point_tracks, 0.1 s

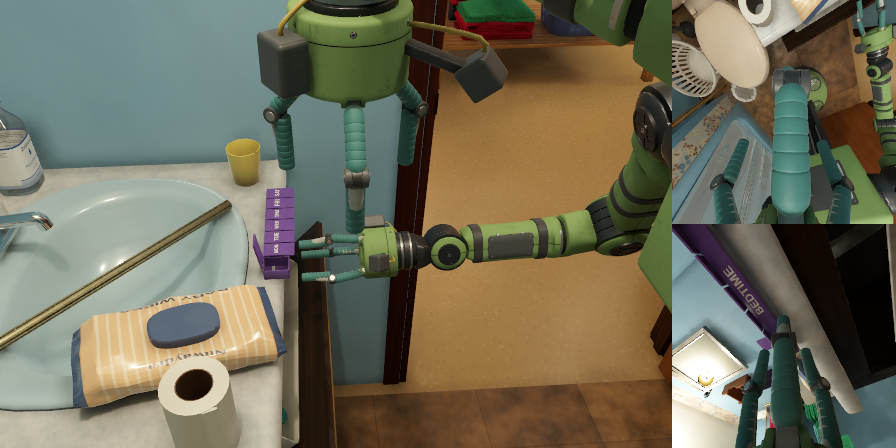R -47 58 945, -100 8 -1, 6 78 62, 49. L 10 -32 462, 1 78 62, -6 -62 78, 102. Camera 1439, -1 -78 -62
0: (378.7, 251.6, 0.946)
1: (304.8, 242.1, 0.924)
2: (308.6, 272.7, 0.967)
10: (348.6, 38.2, 0.387)
11: (342.7, 145.0, 0.509)
12: (354.2, 231.4, 0.414)

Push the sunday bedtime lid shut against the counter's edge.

0: (378.5, 251.5, 0.946)
1: (304.6, 242.0, 0.924)
2: (308.5, 272.6, 0.966)
